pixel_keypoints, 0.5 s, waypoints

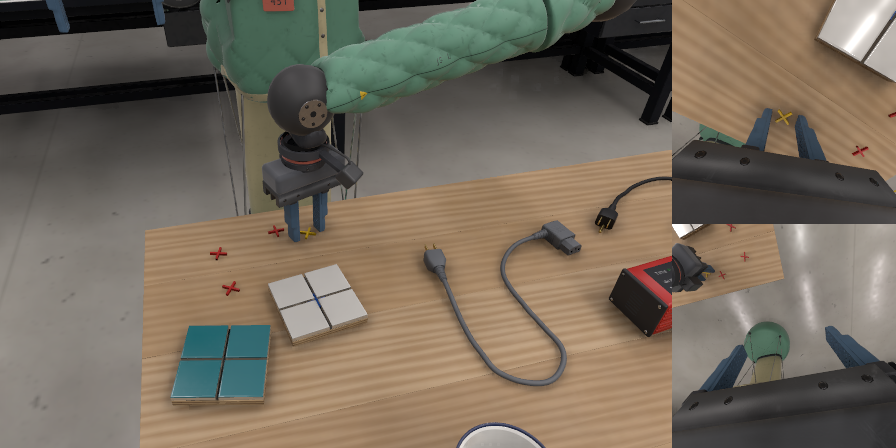R -295 -272 694, 0 78 63, -97 16 -20, 110. L -45 5 802, -1 78 63, -83 35 -44, 34. Camera 521, 0 -78 -63

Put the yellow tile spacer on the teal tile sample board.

R250093500327185500224197500 L467400495461507502479495490
